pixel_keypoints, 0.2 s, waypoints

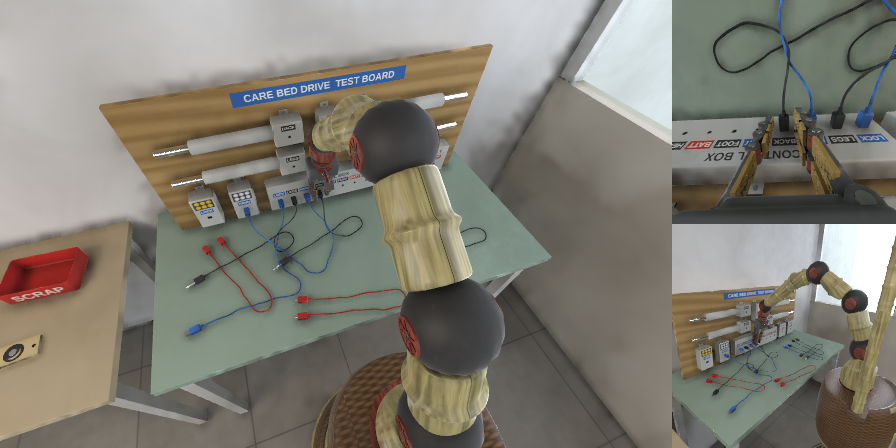R -53 -110 1016, -8 41 91, -95 25 -20, 32. Base. Head -19 52. Camera 1643, 0 -61 -79

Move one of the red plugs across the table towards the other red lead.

R485421501492448502475454500 B500500500 E500500
